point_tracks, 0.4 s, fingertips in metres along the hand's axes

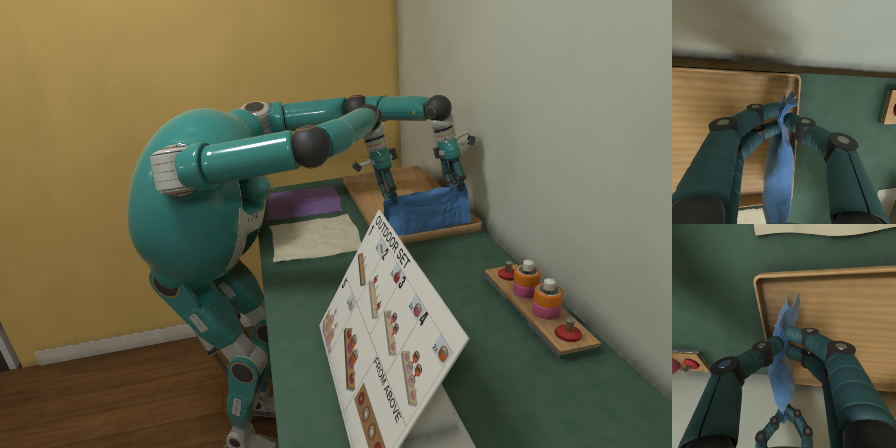R 160 -79 1367, 30 89 33, -16 -30 94, 0, tips 0 -9 144, 12 8 146, -12 8 146. L 355 -109 1381, 32 89 32, 16 28 -95, 1, tips 0 8 143, 12 -10 145, -12 -9 145. Base. Camera 667, -9 -90 -43
0: (379.2, 156.3, 1.327)
1: (391.5, 196.3, 1.358)
2: (389.6, 194.7, 1.376)
3 thumb: (0.000, -0.009, 0.144)
4 index: (0.012, 0.008, 0.146)
5 middle: (-0.012, 0.008, 0.146)
10: (447.3, 146.6, 1.343)
11: (458.7, 186.4, 1.371)
12: (455.8, 184.9, 1.391)
13 thumb: (0.000, 0.008, 0.143)
14 index: (0.012, -0.010, 0.145)
15 middle: (-0.012, -0.009, 0.145)
base: (0.000, 0.000, 0.000)

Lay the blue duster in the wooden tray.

0: (376.1, 158.8, 1.368)
1: (388.9, 198.0, 1.389)
2: (387.2, 196.9, 1.408)
3 thumb: (0.000, 0.000, 0.140)
4 index: (0.012, 0.002, 0.143)
5 middle: (-0.012, 0.001, 0.142)
10: (442.5, 149.3, 1.383)
11: (454.7, 188.2, 1.402)
12: (452.1, 187.3, 1.422)
13 thumb: (0.000, 0.001, 0.140)
14 index: (0.012, -0.003, 0.142)
15 middle: (-0.012, -0.003, 0.143)
